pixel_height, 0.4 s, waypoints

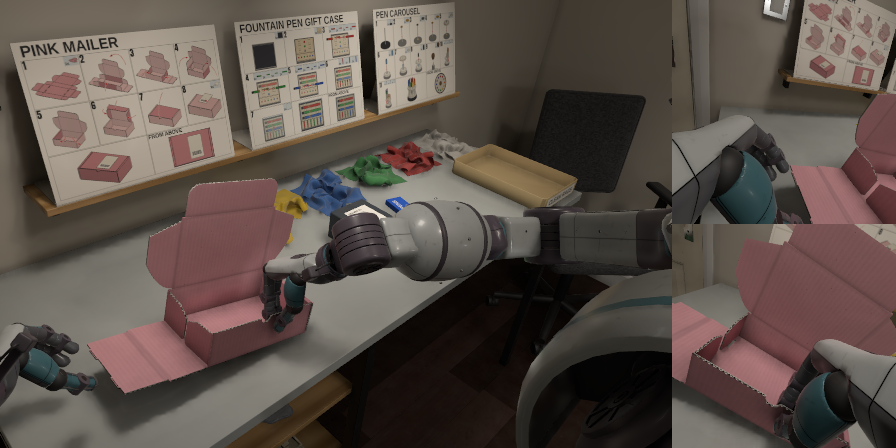R -45 688 757, -18 97 -15, -68 -1 74, 0, tips 20 47 152, 28 64 155, 5 65 155. L -334 649 579, 50 72 48, 69 1 -72, 56, tips 21 -20 153, 30 -96 154, 5 -96 154. Base. Camera 763, 5 52 85, 100 -10 0

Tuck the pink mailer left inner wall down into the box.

R274319074500500500501t502530487i501479490m501490495 L086392052510499490499t500500500i500499500 B500500500
